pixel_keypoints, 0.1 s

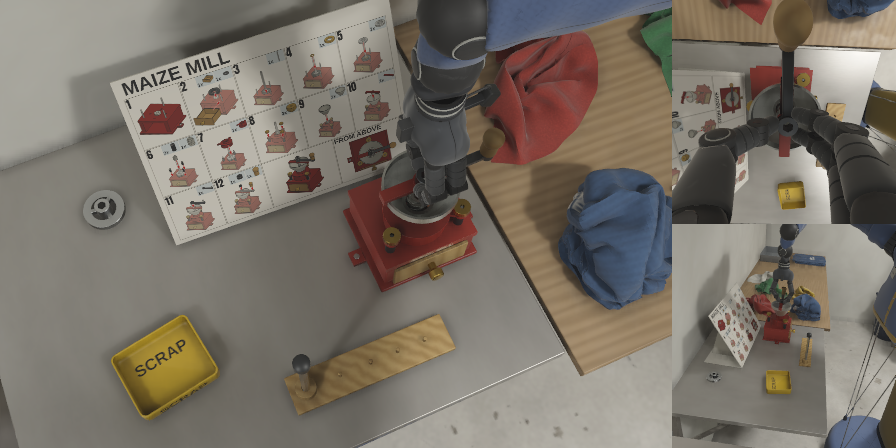R 123 -73 1105, 1 40 92, 37 85 -37, 14, tips 0 -17 176, 15 19 178, -15 21 178. Base. Camera 1213, -1 -40 -92

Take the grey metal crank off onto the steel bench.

R597347490584405489591424494t500522490i500482493m500482493 B500500500
